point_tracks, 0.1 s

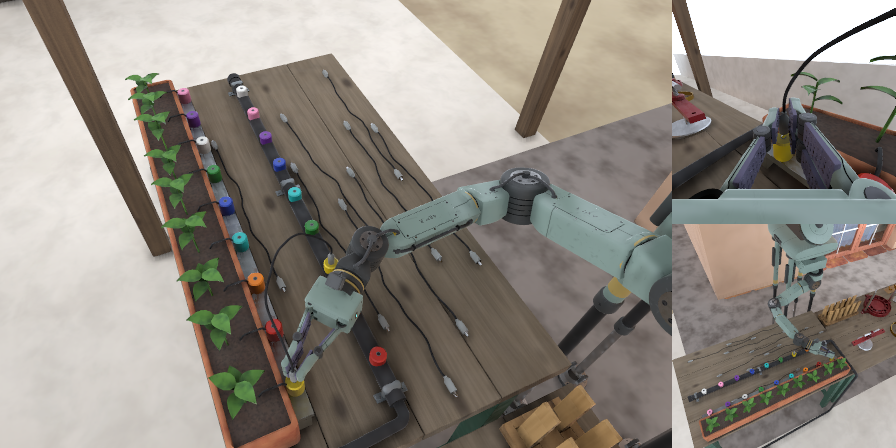R -61 221 749, -48 71 -52, -88 -38 29, 11. Base. Camera 841, 0 -63 -78
0: (332.9, 303.6, 0.812)
1: (304.6, 369.4, 0.745)
2: (287.5, 360.1, 0.754)
base: (0.000, 0.000, 0.000)

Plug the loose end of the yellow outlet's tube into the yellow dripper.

0: (333.0, 306.5, 0.820)
1: (302.1, 370.9, 0.756)
2: (291.3, 364.9, 0.762)
